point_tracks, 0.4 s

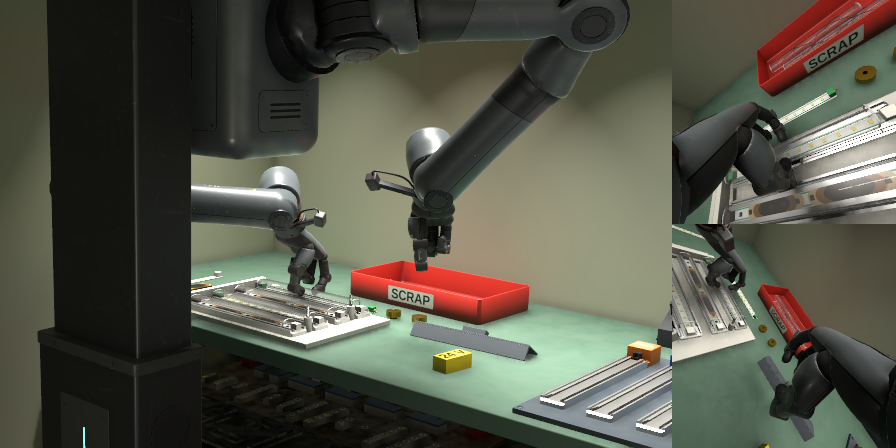R 142 73 1624, -2 99 16, 19 -15 97, 19, tips 17 22 107, 26 71 109, 6 44 74, -13 40 67. L -57 135 1879, -10 99 5, -48 -1 -88, 13, tips 16 -26 108, 26 -65 109, 6 -45 63, -14 -42 56. Base. Camera 1331, 2 -99 -16
0: (424.5, 195.1, 1.605)
1: (420.5, 270.2, 1.605)
2: (423.2, 265.4, 1.643)
3: (0.017, 0.022, 0.107)
4: (0.026, 0.071, 0.109)
5: (0.006, 0.044, 0.074)
6: (-0.013, 0.040, 0.067)
10: (311.4, 231.2, 1.874)
11: (300.7, 294.6, 1.865)
12: (309.3, 293.6, 1.894)
13: (0.016, -0.026, 0.108)
14: (0.026, -0.065, 0.109)
15: (0.006, -0.045, 0.063)
16: (-0.014, -0.042, 0.056)
base: (0.000, 0.000, 0.000)

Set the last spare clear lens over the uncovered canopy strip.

0: (424.6, 195.2, 1.605)
1: (420.7, 270.2, 1.606)
2: (423.3, 265.5, 1.644)
4: (0.027, 0.072, 0.109)
5: (0.006, 0.043, 0.074)
6: (-0.013, 0.040, 0.066)
10: (308.9, 231.7, 1.871)
11: (299.6, 294.9, 1.868)
12: (305.0, 294.4, 1.886)
13: (0.018, -0.033, 0.105)
14: (0.025, -0.057, 0.106)
16: (-0.014, -0.043, 0.056)
